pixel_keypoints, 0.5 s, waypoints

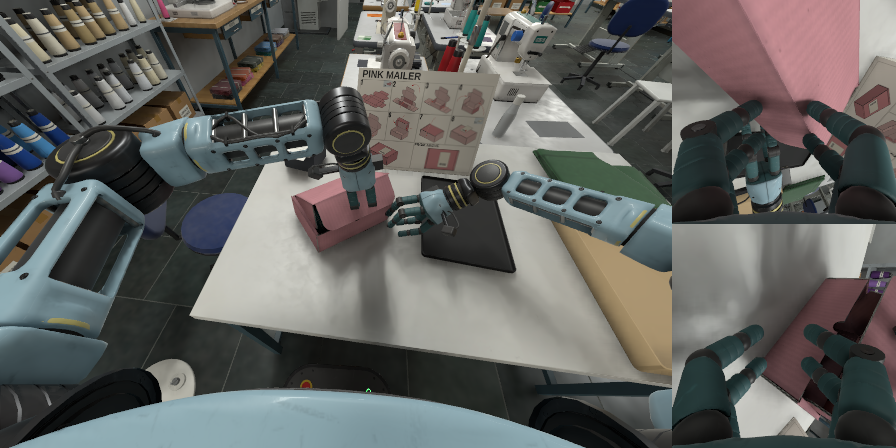R 159 -3 585, -74 39 54, -67 -45 -59, 36, tips 18 -26 131, 19 26 131, -19 25 131, -19 -26 131. L 63 -76 517, 23 29 93, -6 -95 32, 40, tips 18 28 131, 19 -28 131, -19 -28 131, -19 27 131. Base. Head 3 53. Camera 1330, 0 -60 -80

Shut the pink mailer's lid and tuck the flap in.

R618432519576473512568459520i500500500m500500500r500500500 L518407503525435500527465504t500497500i500501500m500499500r500505500 B500500500 E500499
